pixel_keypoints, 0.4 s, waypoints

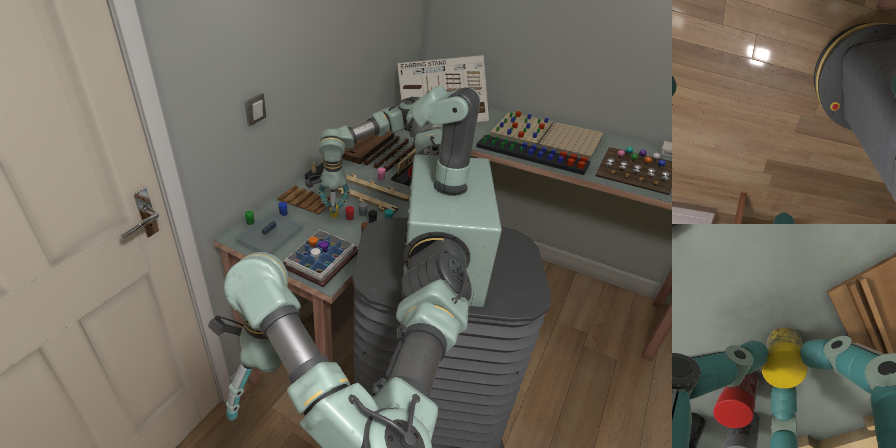R -7 -63 1630, 2 80 59, 3 -59 80, 26, tips 0 -21 146, 19 10 146, -18 10 146. L -106 272 811, 2 80 60, -18 -59 79, 142, tips 0 82 147, 71 -41 147, -71 -41 147. Base. Camera 966, -2 -80 -60

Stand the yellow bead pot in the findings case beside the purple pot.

R496412480497462485496455478t500507497i491495496m509495496 L430667500 B500500500
